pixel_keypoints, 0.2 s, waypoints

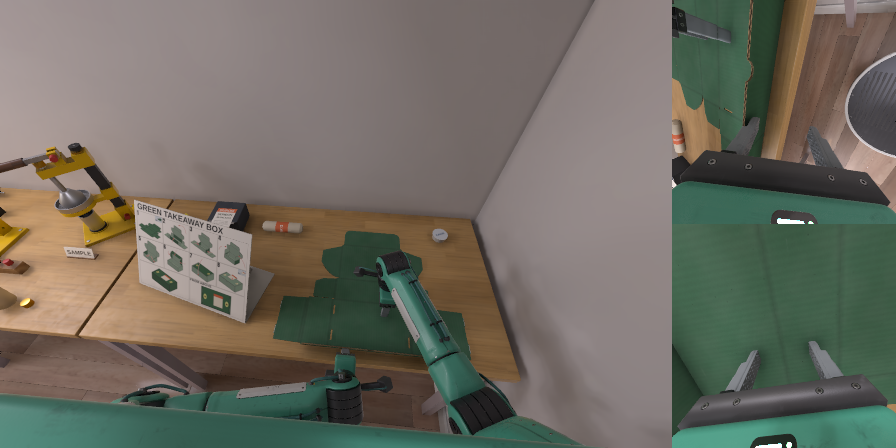R 156 253 903, 1 67 74, 10 -74 67, 71. L 22 384 741, 4 20 98, -8 98 -20, 71. Base. Camera 1732, 0 -67 -74

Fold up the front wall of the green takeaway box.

R551588506547639499546597507 L509699534507724510509664532 B500500500
